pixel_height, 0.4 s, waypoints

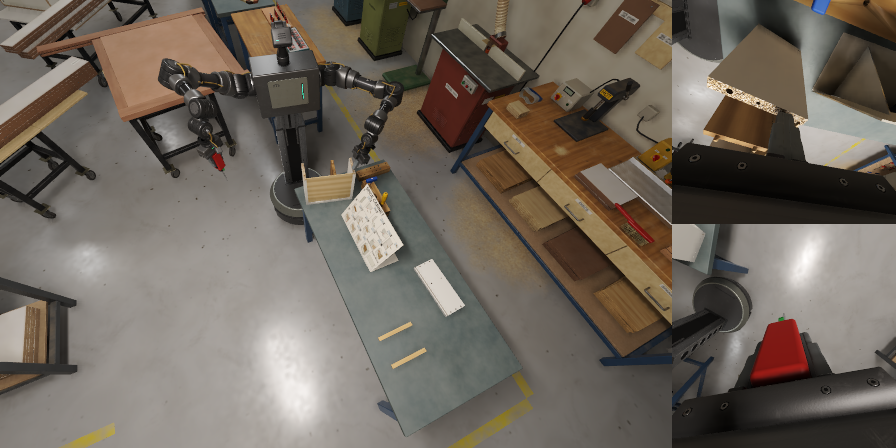R -537 1068 914, 0 100 0, -48 0 -88, 42. L 156 1291 1080, -31 93 -18, 45 -2 -89, 0. Base. Camera 1575, 3 88 48, 100 -4 0

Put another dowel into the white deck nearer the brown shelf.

R216160508500500500490 L356163305501502500501 B500500500
